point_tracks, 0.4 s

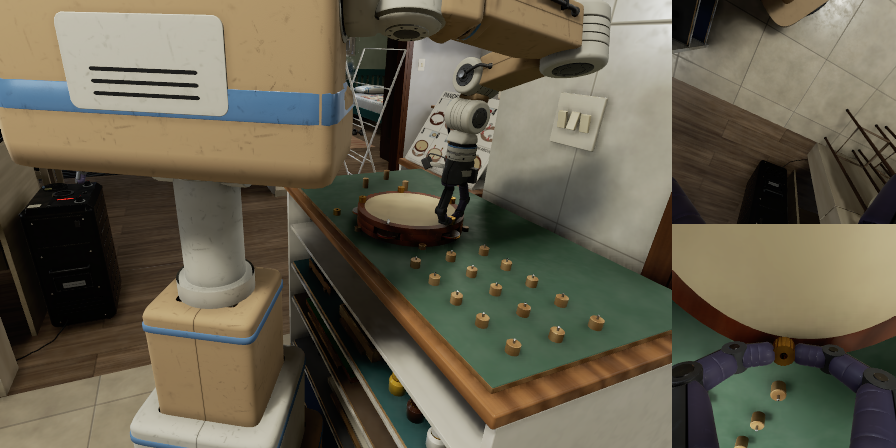R 257 -2 913, -3 92 40, 68 -27 68, 11, tips 0 -14 129, 0 14 130. L -476 -110 937, -3 92 40, -62 30 -73, 126, tips 0 101 126, 0 -101 129. Base. Camera 1290, 3 -92 -40
0: (457.6, 170.1, 0.866)
1: (446.2, 223.9, 0.903)
2: (453.1, 220.2, 0.924)
3: (0.000, -0.014, 0.129)
4: (0.000, 0.014, 0.130)
10: (118.4, 122.0, 0.890)
11: (94.8, 182.2, 0.884)
12: (157.7, 168.7, 0.990)
13: (0.000, 0.101, 0.126)
14: (0.000, -0.101, 0.129)
base: (0.000, 0.000, 0.000)

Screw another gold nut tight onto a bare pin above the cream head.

0: (457.7, 169.8, 0.865)
1: (448.3, 224.8, 0.896)
2: (451.3, 218.8, 0.928)
3: (0.000, -0.019, 0.130)
4: (0.000, 0.017, 0.131)
10: (118.3, 122.0, 0.889)
11: (94.7, 182.2, 0.884)
12: (157.7, 168.7, 0.990)
13: (0.000, 0.102, 0.126)
